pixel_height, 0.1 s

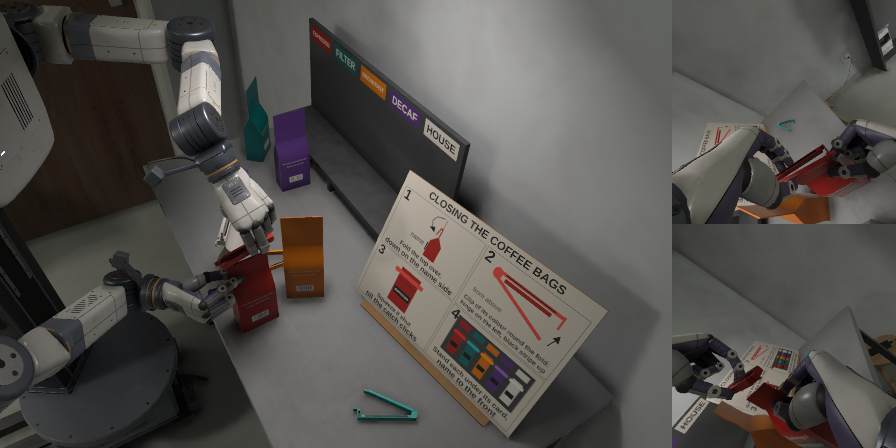R -178 743 591, 86 -9 50, 50 0 -87, 0, tips 16 34 124, 18 48 125, 6 44 67, -10 42 59, -21 41 54. L -142 669 615, 16 98 10, -56 1 83, 15, tips 15 -29 125, 23 -60 125, 6 -60 126, -10 -41 59, -21 -40 54. Base. Camera 891, 1 71 71, 100 -1 0

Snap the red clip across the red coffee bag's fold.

R236278148t500506499i501494498m500500500r500500500l501500500 L253244218500499500486t500494499i500502500m500504499r500500500l500500500 B500500500
